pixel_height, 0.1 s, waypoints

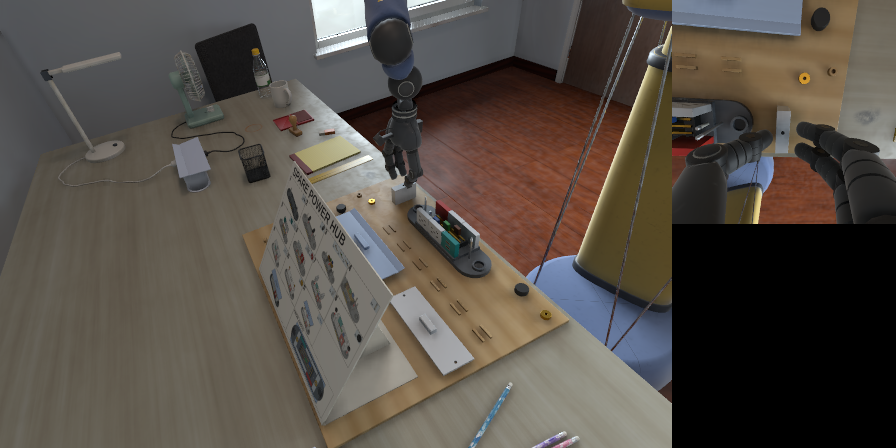R 102 616 890, -3 100 5, -40 -6 91, 29, tips 0 -26 177, 15 25 178, -15 25 179. Camera 707, -9 65 76, 99 13 0

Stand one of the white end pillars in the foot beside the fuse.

R403180074500500500499t500500500i500499500m500500500
